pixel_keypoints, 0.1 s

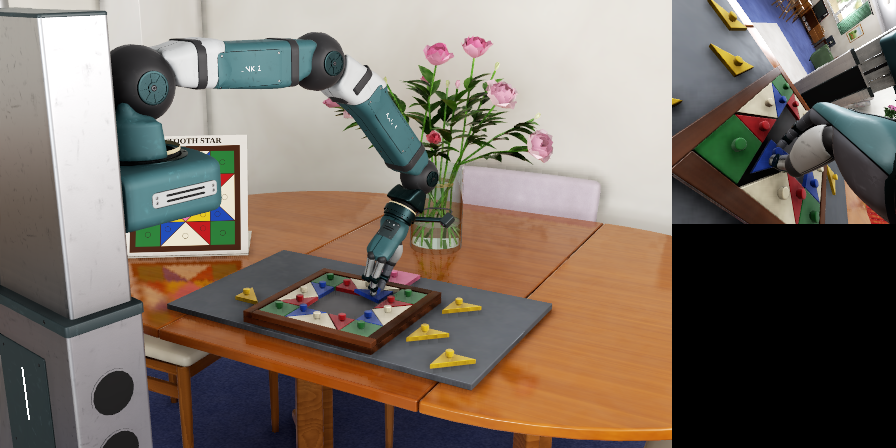R 82 125 1627, -17 90 40, -55 25 -80, 3, tips 15 34 124, 16 60 125, 7 44 69. Base. Camera 1338, -1 -96 -29

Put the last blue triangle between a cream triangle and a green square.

R550513502540592501536597503t500503499i501497499m500500499 B500500500
